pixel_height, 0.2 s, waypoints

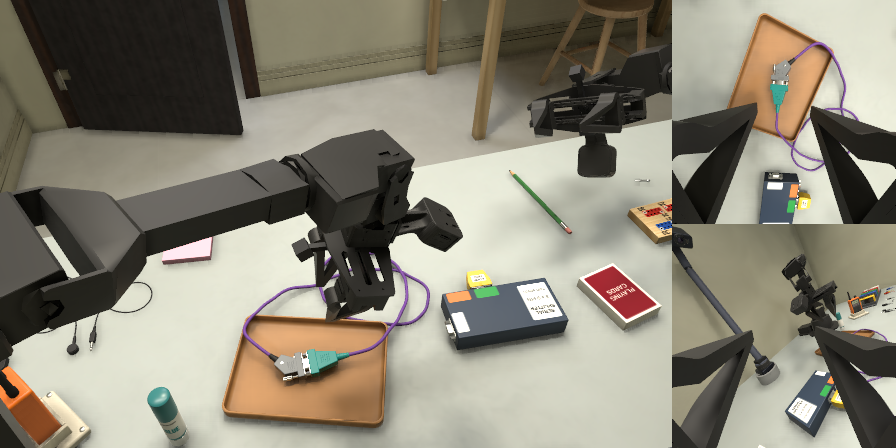R 267 427 610, -61 -18 -77, -76 39 52, 56. L -34 506 411, -29 96 2, -23 -9 97, 48. Camera 650, -4 69 72, 100 5 0

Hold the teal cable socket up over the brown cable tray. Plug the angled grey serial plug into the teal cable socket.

done
